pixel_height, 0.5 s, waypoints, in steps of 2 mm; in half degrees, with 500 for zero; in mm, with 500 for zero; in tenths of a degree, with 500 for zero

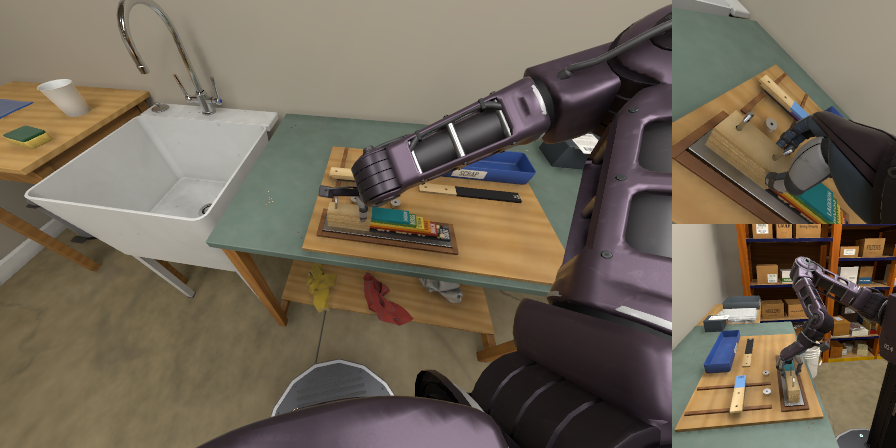R 62 378 339, 0 100 0, 16 0 99, 30, tips 12 17 105, 20 60 106, 5 60 106, -8 34 55, -18 33 49. Base. Camera 1304, 0 79 62, 100 0 0

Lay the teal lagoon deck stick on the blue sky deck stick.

R363208466500500500484t502517496i499490498m500491497r500500495l501500496 B500500500
